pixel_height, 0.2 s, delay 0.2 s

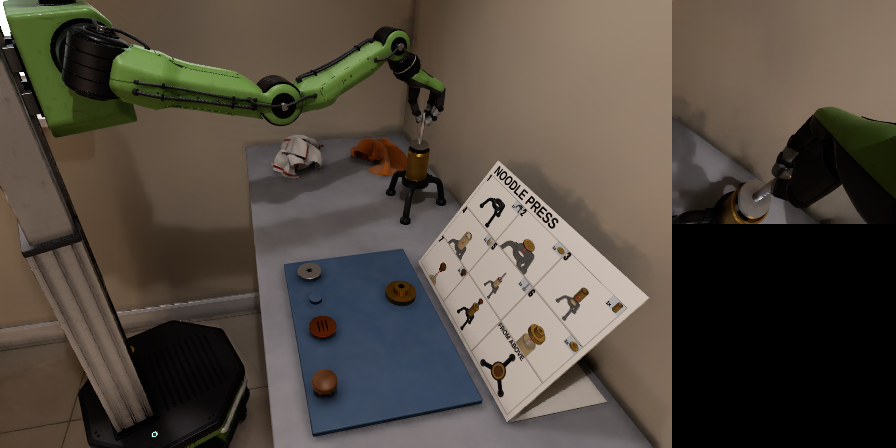R 227 432 1080, 4 100 2, 96 -4 28, 2, tips 15 35 124, 21 53 125, 4 53 126, -12 48 122. Base. Camera 701, 0 58 81, 100 0 0

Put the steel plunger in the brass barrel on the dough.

R421121257500500500498t500512496i499493497m500494497r500500500 B500500500
